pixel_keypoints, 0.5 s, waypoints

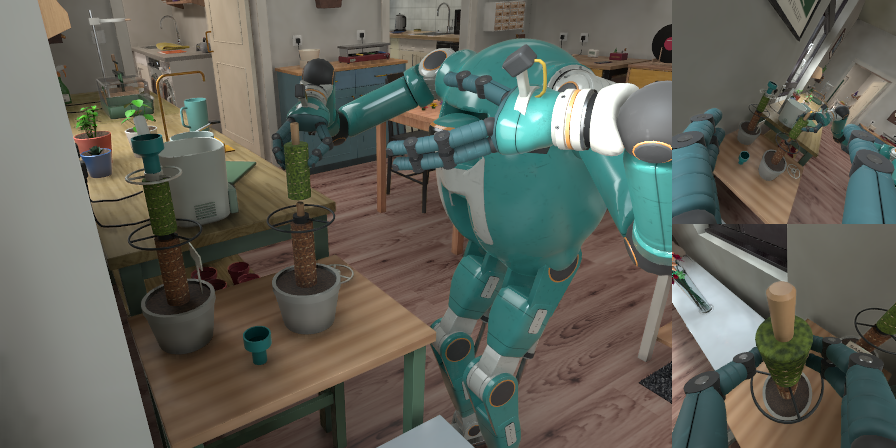R -75 -127 997, -16 86 -48, -98 -6 21, 40, tips 0 -28 145, 12 29 146, -12 29 146. L 112 -129 597, -78 -16 60, 51 -72 48, 126, tips 0 75 145, 12 -74 147, -12 -74 147. Base. Camera 665, -4 -91 -41

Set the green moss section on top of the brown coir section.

R474340502473409504451408501t500528489i500477493m500476493 L695343500 B500500500
